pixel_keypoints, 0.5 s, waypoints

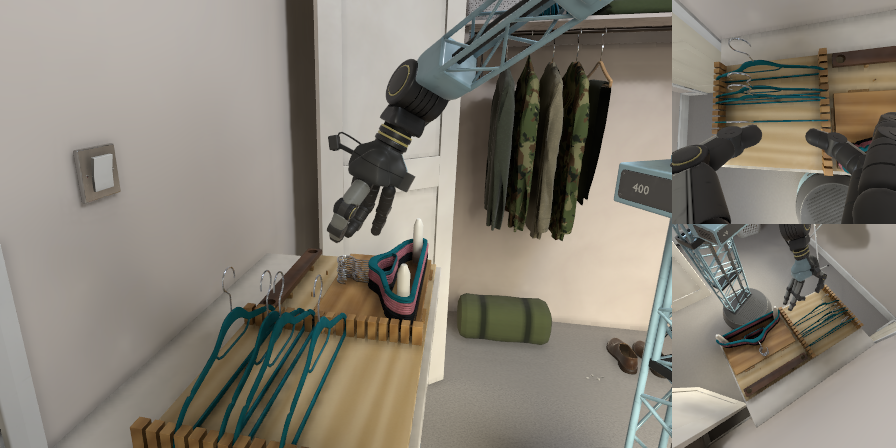R 12 18 863, -45 86 22, 31 -8 95, 55, tips 0 -40 163, 30 122 159, 0 38 165, -30 124 157. Base. Camera 541, -1 -96 -30

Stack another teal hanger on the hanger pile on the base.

R550471388497562381508555386t500500500i500502498m500500500r500499501
